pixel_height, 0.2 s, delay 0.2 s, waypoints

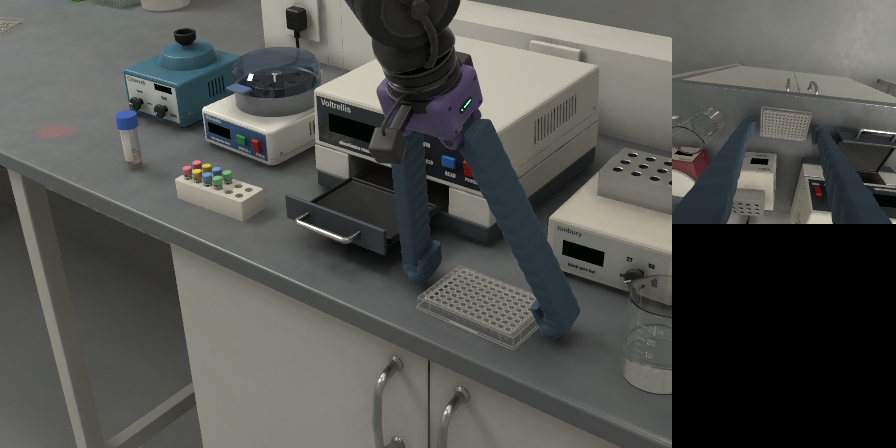R 137 593 867, 25 93 29, -76 0 65, 146. Camera 621, -3 50 86, 100 5 0

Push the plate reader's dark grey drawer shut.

R461262068500500500453
